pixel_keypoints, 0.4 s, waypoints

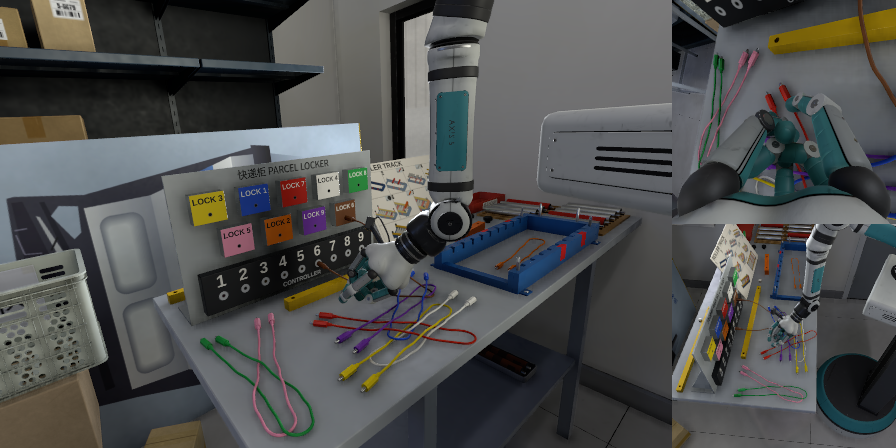R 27 145 705, -68 62 38, 68 74 2, 23, tips 0 16 123, 16 -5 147, -14 -20 77, 12 -15 100, -16 -5 147. Base. Camera 386, -7 -96 -27

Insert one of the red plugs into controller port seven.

R534580541485614536501640537t500512480i500499501m502503516r501497494l500500500 B500500500
